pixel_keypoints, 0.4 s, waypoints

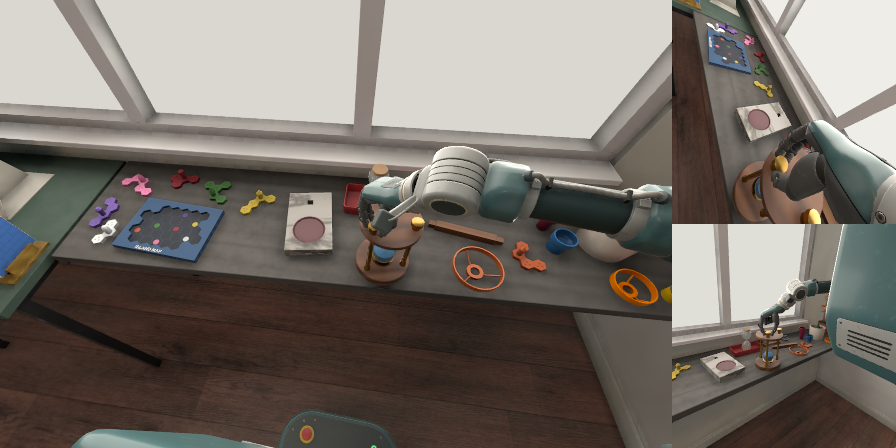R 78 3 570, 0 60 80, -58 -65 49, 18, tips 16 30 124, 24 64 126, 6 63 125, -10 43 56, -22 42 51. Base. Camera 656, 0 -60 -80

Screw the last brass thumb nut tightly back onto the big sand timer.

R548437504539508508539494500t499509498i498491498m499495498r500499500l500500500 B500500500
